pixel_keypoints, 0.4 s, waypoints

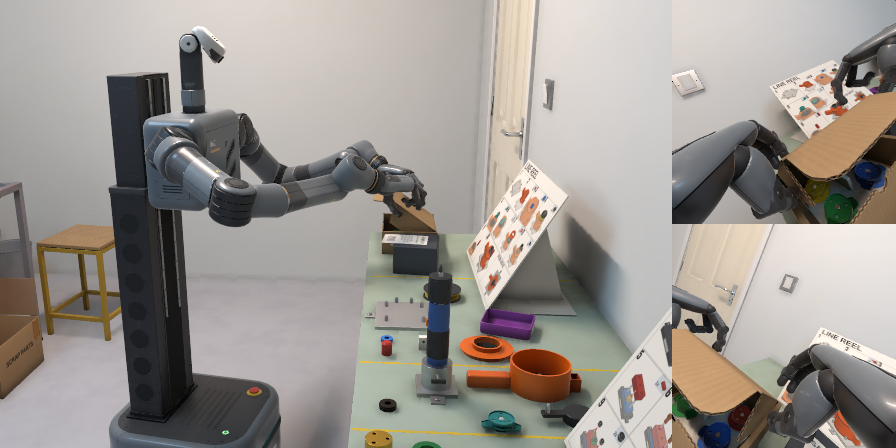R 192 -43 1793, 34 74 58, 88 -46 7, 35, tips 18 21 123, 26 72 124, 6 73 125, -13 40 67. L 210 -69 1984, 28 95 -15, -83 32 46, 34, tips 16 -22 123, 26 -73 124, 6 -72 124, -13 -40 64. Base. Camera 582, 0 -96 -27

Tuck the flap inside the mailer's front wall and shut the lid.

R555386503553452498579435501t500488500i501513501m500513500r500501500 L557408500563467498575461502t501495500i500502500m500502499r500499496 B500500500
